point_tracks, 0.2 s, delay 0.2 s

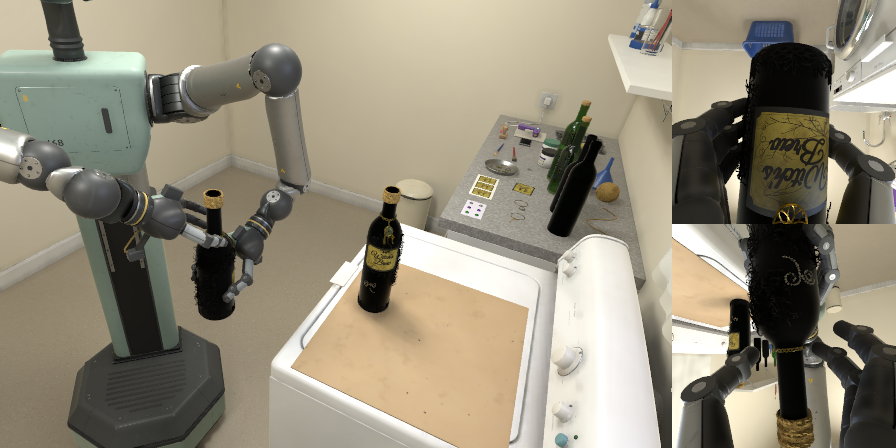R -248 17 845, 54 27 80, -66 -44 60, 56, tips 0 -36 145, 23 58 147, 0 38 149, -23 58 147. L -263 132 924, -53 76 -38, 83 36 -43, 66, tips 0 45 145, 23 -41 147, 0 -39 147, -23 -35 147. Camera 731, 8 -84 -54
0: (156.0, 214.2, 0.749)
1: (218.8, 240.6, 0.822)
2: (200.1, 223.1, 0.868)
3: (0.000, -0.036, 0.145)
4: (0.023, 0.058, 0.147)
5: (0.000, 0.038, 0.149)
6: (-0.023, 0.058, 0.147)
10: (246.5, 241.1, 0.969)
11: (227.4, 293.0, 0.905)
12: (199.0, 276.1, 0.942)
13: (0.000, 0.045, 0.145)
14: (0.023, -0.041, 0.147)
15: (0.000, -0.039, 0.147)
16: (-0.023, -0.035, 0.147)

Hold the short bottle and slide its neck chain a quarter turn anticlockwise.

0: (157.2, 212.9, 0.753)
1: (219.7, 239.4, 0.826)
2: (200.8, 221.9, 0.872)
5: (0.000, 0.038, 0.147)
10: (246.5, 240.6, 0.968)
11: (224.8, 291.0, 0.908)
12: (201.5, 277.1, 0.939)
13: (0.000, 0.025, 0.143)
14: (0.023, -0.027, 0.145)
15: (0.000, -0.026, 0.145)
16: (-0.023, -0.027, 0.146)
